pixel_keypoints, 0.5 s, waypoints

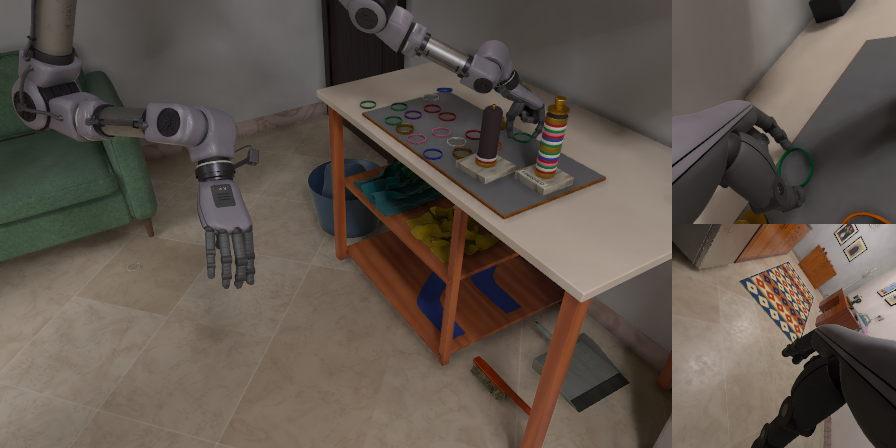R -179 62 934, -16 87 46, 49 47 -73, 96, tips 15 -12 123, 26 105 124, 5 106 125, -16 106 122, -40 102 103. L 489 -239 1425, 4 80 60, -100 8 -3, 30, tips 15 -14 124, 23 -75 126, 5 -44 68, -12 -41 61, -27 -39 55. Base. Camera 1363, -4 -80 -59

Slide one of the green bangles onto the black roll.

R399459499384527500408580500t500500500i500500500m500500500r500500500l500500500 L684279476670347477682346477t501494500i500505499m500500500r500500500l500500500 B500500500
